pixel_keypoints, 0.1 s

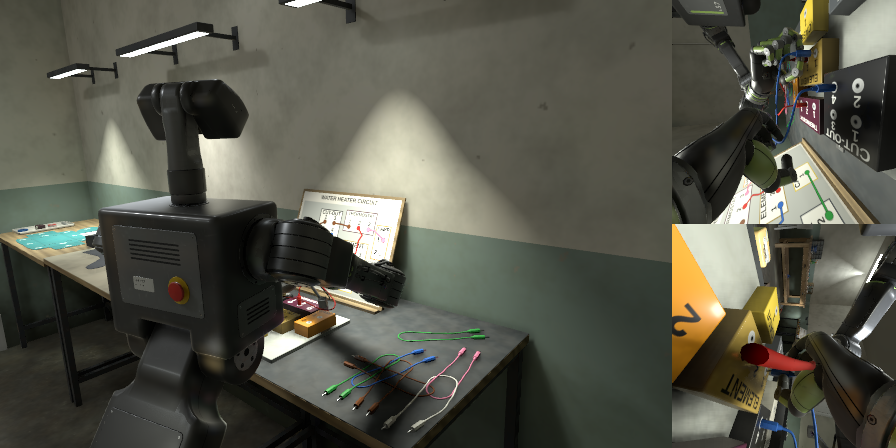R -225 231 1311, -56 50 66, -74 6 -67, 1, tips 17 34 107, 19 56 108, 7 45 63, -10 43 56, -22 42 51. L -150 145 1445, 80 56 22, -21 -8 97, 12, tips 18 -28 107, 17 -66 107, 7 -44 74, -10 -40 66, -21 -39 60. Base. Camera 564, -4 -98 -21

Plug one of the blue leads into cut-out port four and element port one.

R442593500424617498420619502t502510495i501490494r500499500l500500500 L422536500452565497453567503t500500500i499499500m500500500r500500500l500500500 B500500500
